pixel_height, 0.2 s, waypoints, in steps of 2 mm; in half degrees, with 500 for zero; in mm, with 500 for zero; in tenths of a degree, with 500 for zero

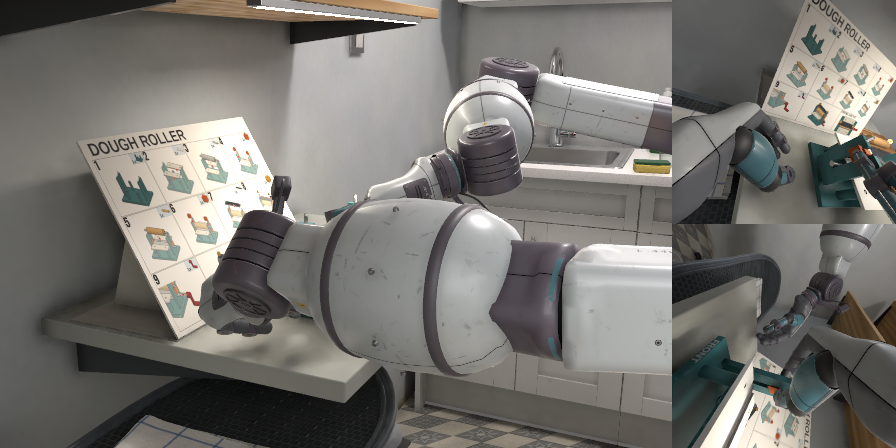R -13 246 994, -83 37 41, -46 -2 -89, 9, tips 22 38 152, 23 79 154, 9 56 78. L -79 327 886, 43 51 75, 90 -28 -33, 24, tips 22 -36 153, 30 -80 155, 6 -80 155. Base. Camera 1249, 0 23 97, 100 0 0

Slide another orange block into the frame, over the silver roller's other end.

R326246490498500501491t501508498i501492498m500500501 L275311461500500500501t500500500i500500500m500500500 B500500500
